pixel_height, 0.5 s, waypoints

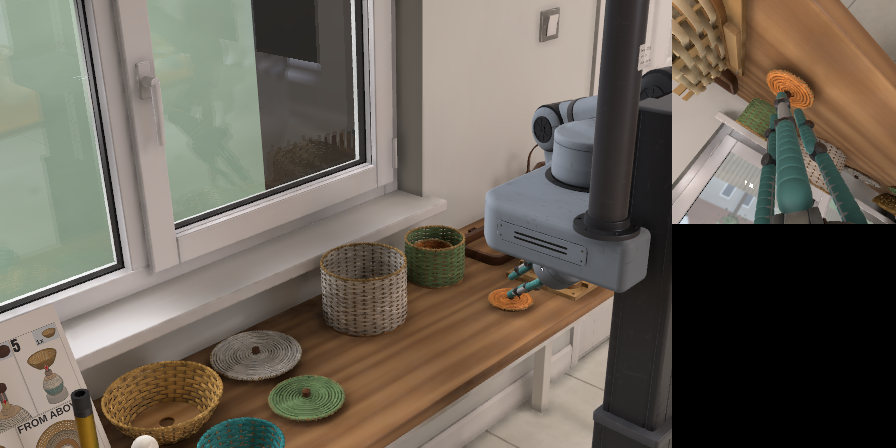R 369 872 1661, -36 65 67, 31 76 -57, 32. Base. Camera 929, -2 39 92, 100 4 0

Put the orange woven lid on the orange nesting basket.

R510289034500500500495
